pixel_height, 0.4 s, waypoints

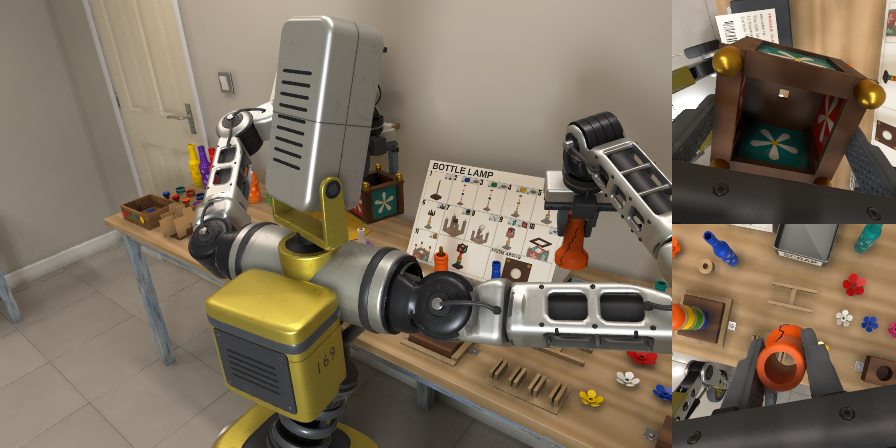R 371 426 789, 12 91 40, 96 0 -29, 30. L 42 426 1099, 0 100 0, 88 0 47, 103. Base. Camera 770, -4 43 90, 99 10 0

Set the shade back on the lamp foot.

R573227344500500500494 L422196345501471500495 B500500500
